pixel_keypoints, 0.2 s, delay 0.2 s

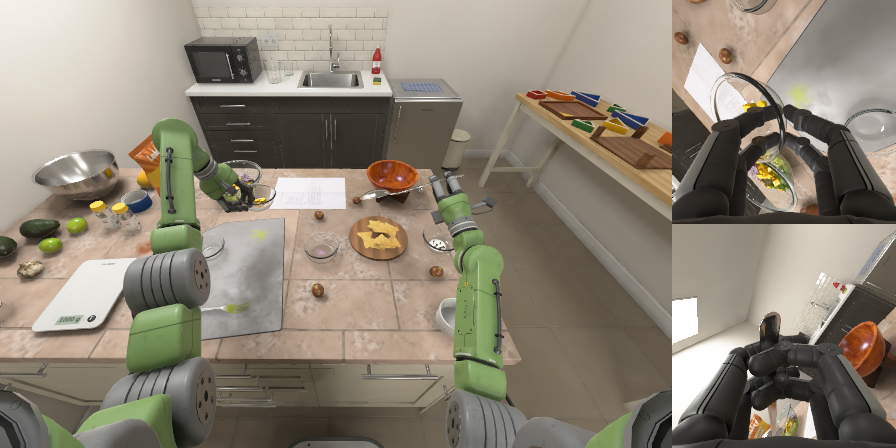R 272 -134 672, -17 -87 46, 40 36 84, 0, tips 19 15 127, 18 -16 95, -18 -20 96, -18 9 125. L -276 -60 746, 25 47 85, -64 74 -21, 0, tips 19 5 145, 18 -11 145, -18 -10 146, -18 4 146. Base. Head 0 45. Camera 647, 0 -71 -71

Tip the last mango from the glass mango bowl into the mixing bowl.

R617481499600421499600427499t500514484i500493500m500494500r500510492 L408413513431459499436455493t499488494i500519490m500522489r500478487 B500500500
